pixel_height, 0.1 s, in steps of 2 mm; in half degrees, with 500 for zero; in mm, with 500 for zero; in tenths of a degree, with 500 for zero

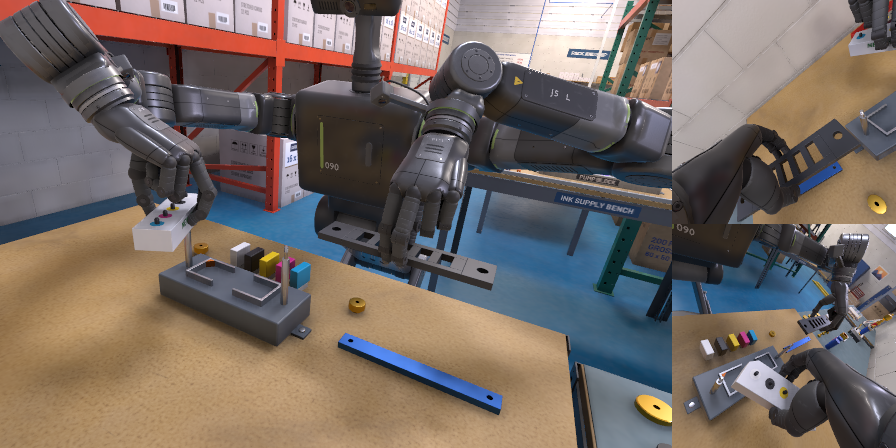R -198 191 465, 0 100 0, 100 0 3, 38, tips 15 21 124, 24 73 125, 7 74 125, -10 43 56, -22 42 51. L 101 193 422, 0 100 0, 46 1 89, 44, tips 15 -18 124, 24 -77 125, 7 -77 125, -10 -43 56, -22 -41 51. Base. Camera 1161, 3 38 93, 100 -9 0

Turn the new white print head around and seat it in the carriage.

R194208485500458501485t503533489i497483496m499482494r500500500l500500500 L402244484500500500485t503466490i499519496m499516496r500500500l500500500 B500500500
